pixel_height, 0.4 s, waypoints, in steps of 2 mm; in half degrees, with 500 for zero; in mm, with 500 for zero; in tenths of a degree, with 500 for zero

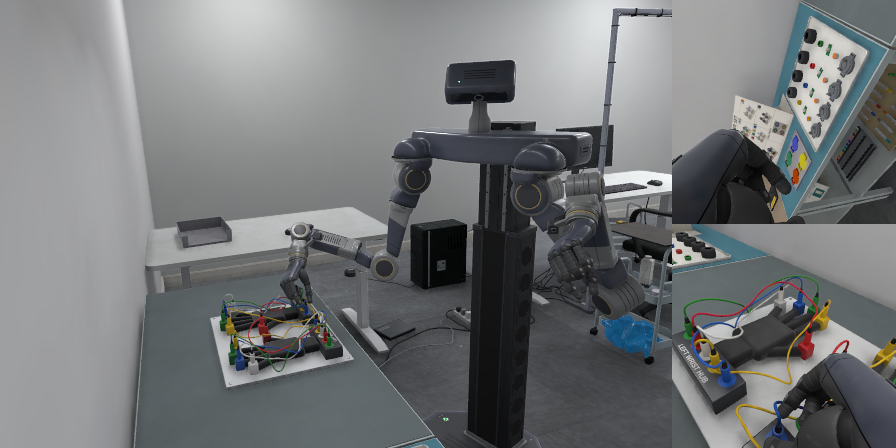R -120 611 1414, 39 86 -33, -65 0 -76, 9, tips 15 31 125, 15 66 126, 6 44 74, -10 40 65, -22 40 58. L 460 376 870, 23 77 -60, 93 0 36, 11, tips 15 -28 124, 15 -66 126, 6 -43 74, -10 -40 66, -22 -39 60. Base. Camera 1451, -1 25 97, 100 4 0

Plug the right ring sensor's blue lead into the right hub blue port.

R304300421499501500501t500500499i499499500m500500500r500500500l501499502 L584290538500499500501t500499500i500500500m500500500r500500500l501500499 B500499500
